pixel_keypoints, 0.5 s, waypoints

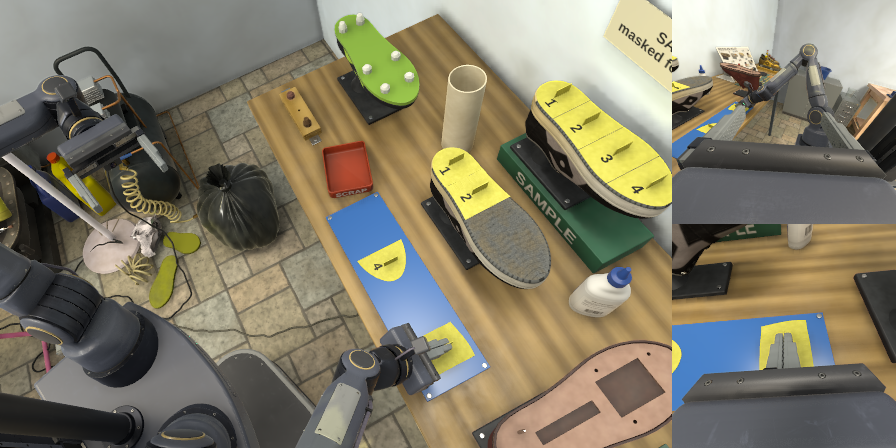R 205 234 890, 78 -6 63, 43 77 -47, 1. L -340 -66 762, 66 69 -31, -75 58 -31, 110. Camera 941, -13 -46 -88

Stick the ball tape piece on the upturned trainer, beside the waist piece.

R567664421611637425616649428 L258370501
